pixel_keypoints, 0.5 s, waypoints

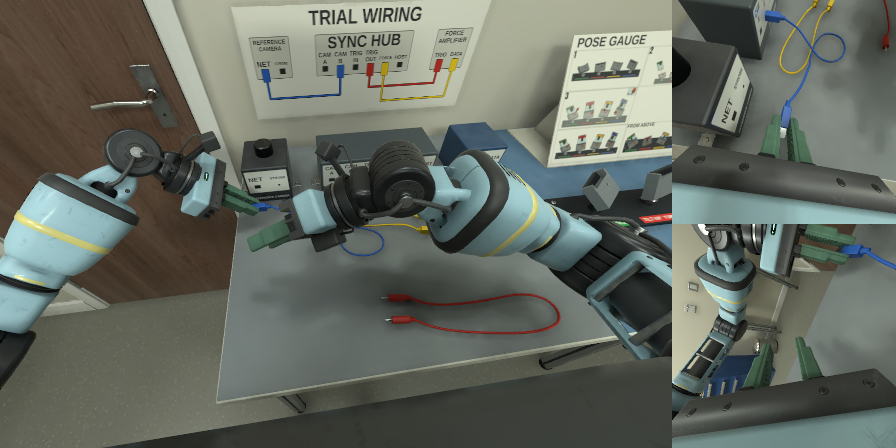R -102 25 391, -85 38 37, 39 -2 92, 32. L -173 -37 547, 65 33 68, 13 84 -53, 11. Base. Head -8 50. Camera 460, 0 -64 -77

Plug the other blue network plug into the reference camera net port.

R488486516 L317474320396516330400499305 B500500500
